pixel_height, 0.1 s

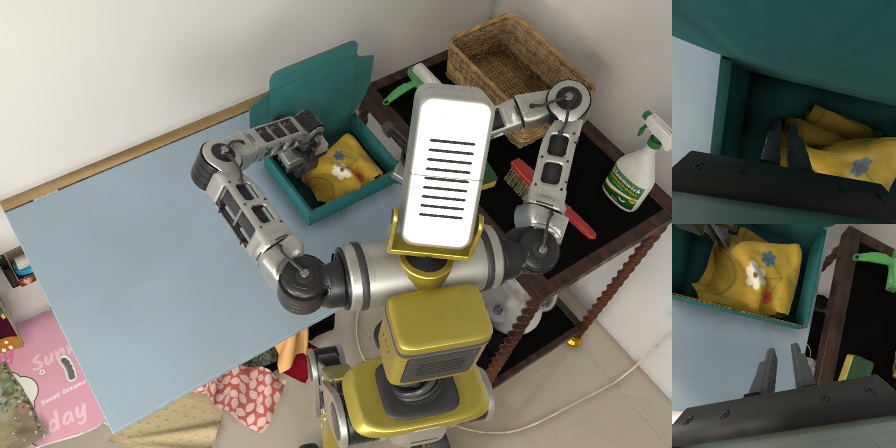R 241 1327 1058, -10 91 40, 50 -30 81, 21. L 8 1441 1142, -5 98 18, 84 -5 54, 9. Base. Camera 1460, 6 82 56, 100 -7 0

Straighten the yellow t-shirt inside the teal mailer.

R400171133 L300169018500500500497 B500500500
